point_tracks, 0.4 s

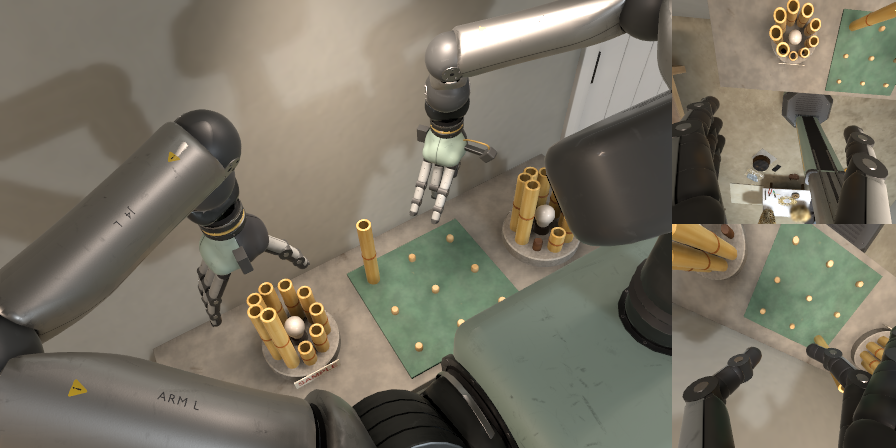R 223 -84 1086, 15 61 77, -51 72 -47, 48, tips 0 -34 144, 23 103 129, 0 32 147, -23 101 131. L -119 88 801, 15 61 78, 89 -43 17, 126, tips 0 76 145, 23 -74 147, 0 -74 147, -23 -74 147. Base. Camera 1953, -15 -61 -78
0: (445.6, 137.8, 0.993)
1: (452.0, 170.3, 1.102)
2: (438.2, 193.2, 1.070)
3: (0.000, -0.034, 0.144)
4: (0.023, 0.103, 0.129)
5: (0.000, 0.032, 0.147)
6: (-0.023, 0.101, 0.131)
10: (230.2, 234.6, 0.707)
11: (298.7, 260.4, 0.813)
12: (209.5, 304.9, 0.788)
13: (0.000, 0.076, 0.145)
14: (0.023, -0.074, 0.147)
15: (0.000, -0.074, 0.147)
16: (-0.023, -0.074, 0.147)
base: (0.000, 0.000, 0.000)

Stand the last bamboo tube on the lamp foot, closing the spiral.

0: (392.2, 158.3, 1.011)
1: (402.7, 187.7, 1.121)
2: (389.8, 211.6, 1.087)
3: (0.000, -0.034, 0.145)
4: (0.023, 0.102, 0.130)
5: (0.000, 0.032, 0.146)
6: (-0.023, 0.103, 0.129)
10: (229.6, 234.9, 0.707)
11: (298.3, 260.7, 0.813)
12: (209.0, 305.2, 0.789)
